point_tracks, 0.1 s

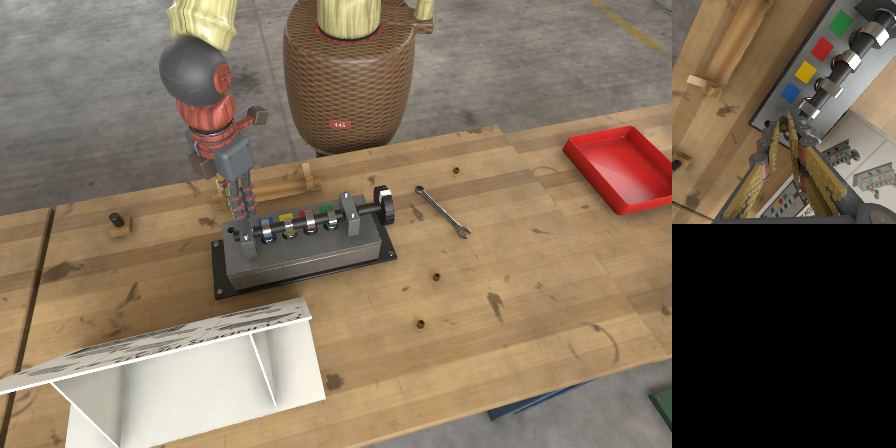R -175 -27 703, 0 59 81, 79 50 -36, 12. Base. Camera 705, -1 -58 -82
0: (224.0, 161.6, 0.606)
1: (233.3, 204.2, 0.709)
2: (245.5, 212.7, 0.697)
base: (0.000, 0.000, 0.000)

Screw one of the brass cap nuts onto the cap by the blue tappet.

0: (224.9, 161.5, 0.607)
1: (238.9, 204.4, 0.709)
2: (241.1, 212.5, 0.698)
